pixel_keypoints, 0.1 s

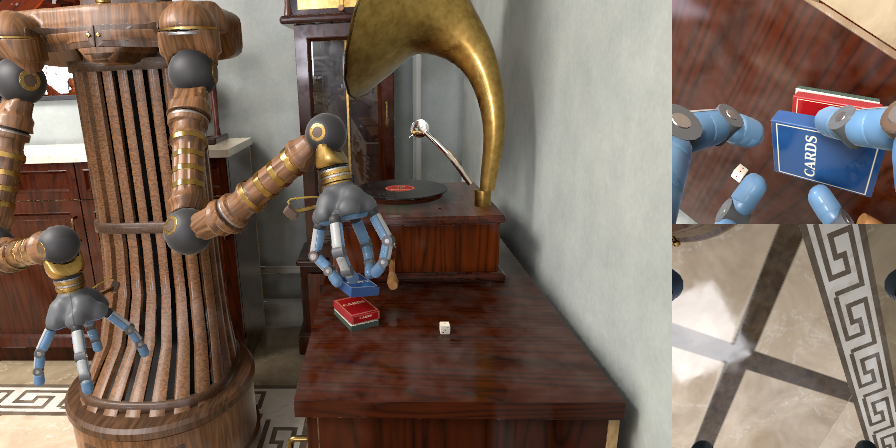R -547 315 1177, 15 96 22, 33 16 -93, 195, tips 0 -110 179, 109 0 179, 0 109 179, -109 0 179. L 44 97 1020, 22 97 -5, -91 23 36, 61, tips 0 46 178, 35 0 175, 0 -35 175, -50 -6 179. Camera 1197, -4 -96 -27

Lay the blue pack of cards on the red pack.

R244634500262680500252739500 L503488497506581499536569502t500493498i500500500m500500500r513509496
